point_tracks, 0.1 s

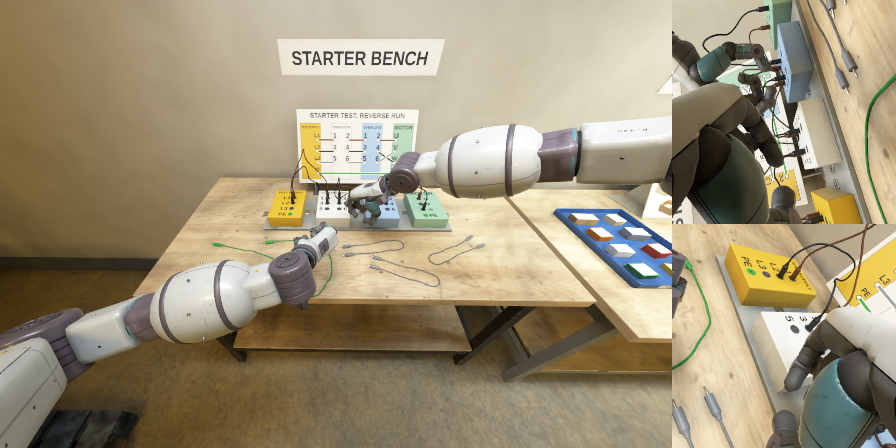R 87 -15 779, -1 73 68, -71 -48 51, 12, tips 24 35 134, 26 81 136, 8 54 93. L -80 29 692, -45 -24 86, -86 39 -34, 11, tips 24 -36 133, 26 -81 135, 9 -55 92. Base. Head 0 43. Camera 623, 0 -73 -68
0: (363.1, 189.8, 0.697)
1: (363.4, 220.8, 0.771)
2: (356.5, 216.5, 0.787)
3: (0.024, 0.035, 0.134)
4: (0.026, 0.081, 0.136)
5: (0.008, 0.054, 0.093)
10: (324.8, 245.1, 0.588)
11: (304.4, 234.6, 0.687)
12: (313.5, 230.5, 0.697)
13: (0.024, -0.036, 0.133)
14: (0.026, -0.081, 0.135)
15: (0.009, -0.055, 0.092)
base: (0.000, 0.000, 0.000)
head: (-0.002, 0.750)

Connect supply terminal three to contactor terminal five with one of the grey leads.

0: (361.0, 196.7, 0.710)
1: (360.0, 227.5, 0.779)
2: (353.8, 222.7, 0.797)
3: (0.024, 0.036, 0.134)
4: (0.025, 0.081, 0.136)
5: (0.009, 0.054, 0.093)
10: (323.7, 247.9, 0.589)
11: (303.4, 237.1, 0.687)
12: (312.5, 233.0, 0.698)
head: (0.000, 0.750)
